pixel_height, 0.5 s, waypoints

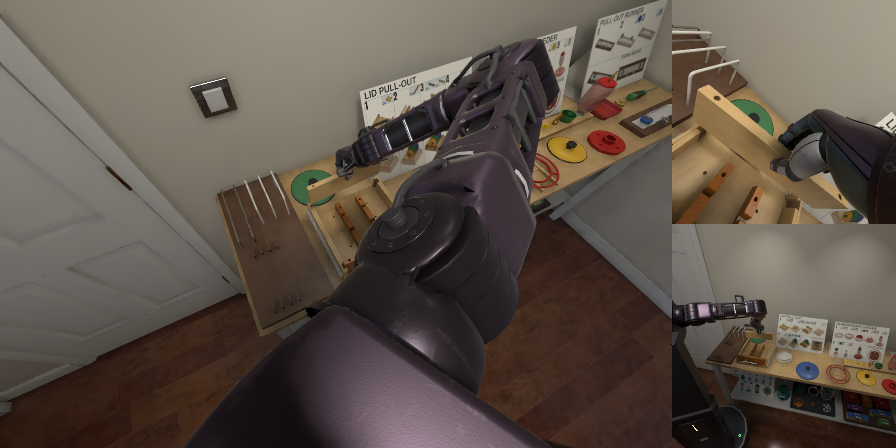R 25 586 512, 0 100 -1, -47 1 88, 9, tips 12 28 104, 19 49 106, 5 50 105, -8 35 47, -18 35 43. Base. Head -56 59. Camera 741, 0 86 51, 100 0 0

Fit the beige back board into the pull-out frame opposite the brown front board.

R345177132501504500491t502520492i498489496m500491496r500500500l500500500 B500500500
